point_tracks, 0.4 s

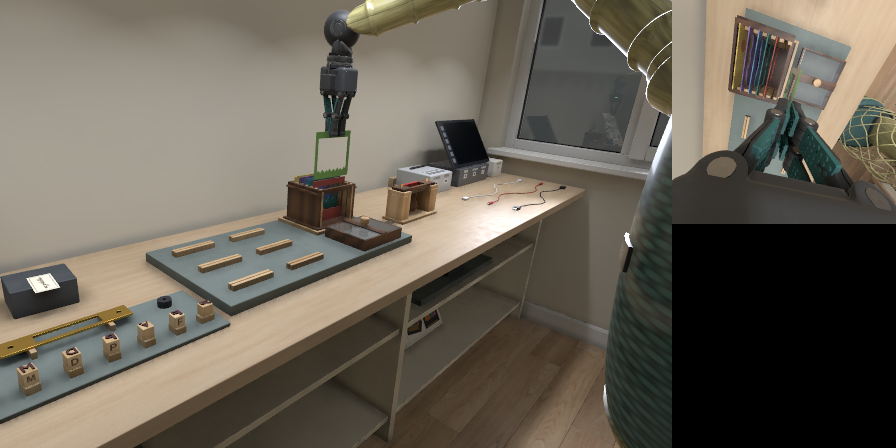R -2 -239 1116, -7 95 31, 74 26 -62, 1. Camera 424, 7 -95 -32
0: (337.7, 78.4, 1.079)
1: (331.2, 127.7, 1.122)
2: (337.4, 128.7, 1.109)

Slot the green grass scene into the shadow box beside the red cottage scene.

0: (340.8, 83.0, 1.123)
1: (334.5, 130.2, 1.167)
2: (340.3, 131.3, 1.155)
